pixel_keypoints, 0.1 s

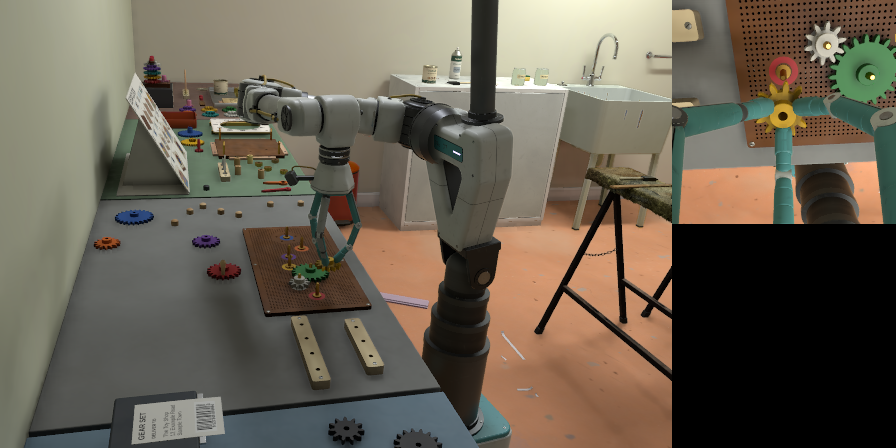R -15 68 1248, -6 93 37, 33 -33 88, 17, tips 0 -16 199, 13 7 200, -13 7 199. Base. Camera 625, 6 -93 -37

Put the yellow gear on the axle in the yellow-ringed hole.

R477451540472534545477527534t500507498i491493496m510494496 B500500500
